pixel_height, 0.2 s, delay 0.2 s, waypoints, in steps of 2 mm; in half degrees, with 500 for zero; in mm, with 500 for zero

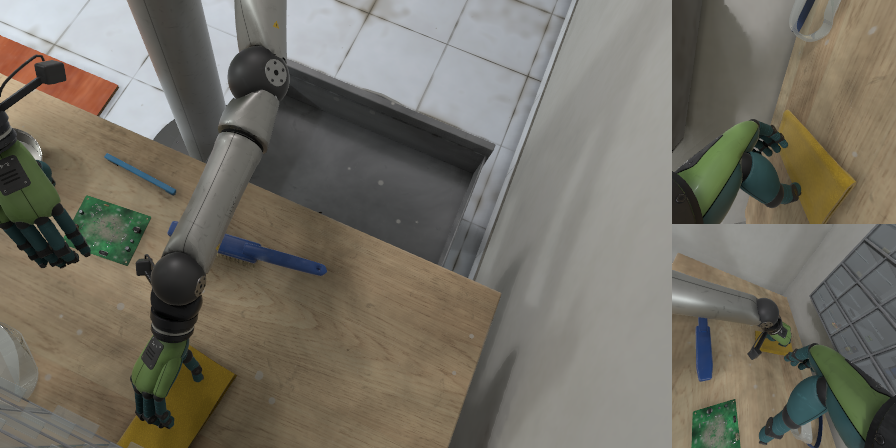R -335 747 284, 0 100 0, 50 0 -87, 96, tips 15 -12 123, 21 106 124, 4 106 125, -13 107 122, -28 104 102. L -198 944 67, 31 87 -37, 70 5 71, 55, tips 15 -12 124, 21 -82 126, 4 -82 125, -12 -83 122, -28 -85 109. Camera 1872, 5 93 35, 100 -5 0

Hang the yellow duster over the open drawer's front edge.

R063215563 L184392447500500500501t501501500i500500500m500500500r500500500
